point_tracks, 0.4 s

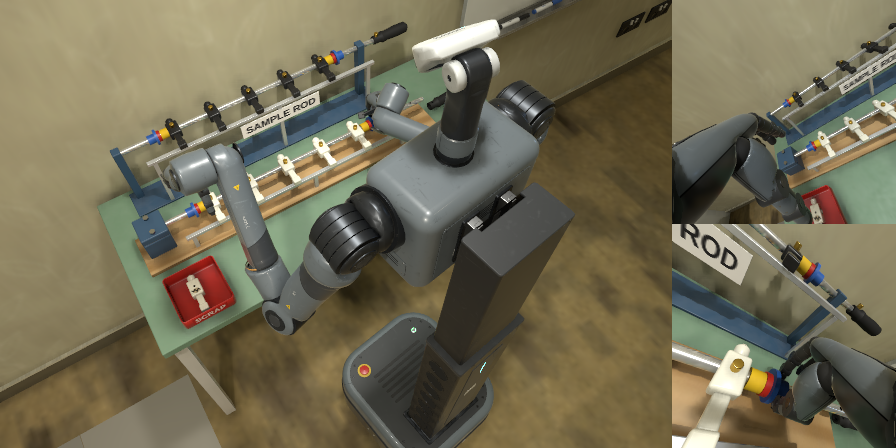R 123 -319 1728, 6 52 85, -25 -82 51, 10, tips 16 28 123, 25 63 124, 6 45 63, -14 43 56. L -312 -70 1261, 4 53 85, 63 65 -43, 96, tips 17 13 122, 29 -106 123, 6 -107 125, -18 -107 121. Base. Camera 1390, -4 -53 -85
0: (374.8, 91.2, 1.625)
1: (376.3, 122.8, 1.720)
2: (373.6, 115.7, 1.736)
3: (0.016, 0.028, 0.123)
4: (0.025, 0.063, 0.124)
5: (0.006, 0.045, 0.063)
6: (-0.014, 0.043, 0.056)
10: (181.1, 158.4, 1.160)
11: (209.4, 208.3, 1.236)
12: (182.6, 176.1, 1.287)
13: (0.017, 0.013, 0.122)
14: (0.029, -0.106, 0.123)
15: (0.006, -0.107, 0.125)
16: (-0.018, -0.107, 0.121)
base: (0.000, 0.000, 0.000)

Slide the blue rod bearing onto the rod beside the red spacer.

0: (373.4, 91.7, 1.625)
1: (374.5, 122.1, 1.722)
2: (372.7, 117.4, 1.732)
3: (0.019, 0.040, 0.120)
4: (0.024, 0.053, 0.121)
5: (0.006, 0.045, 0.064)
10: (180.9, 158.2, 1.160)
11: (209.3, 208.2, 1.237)
12: (182.4, 175.9, 1.287)
base: (0.000, 0.000, -0.001)
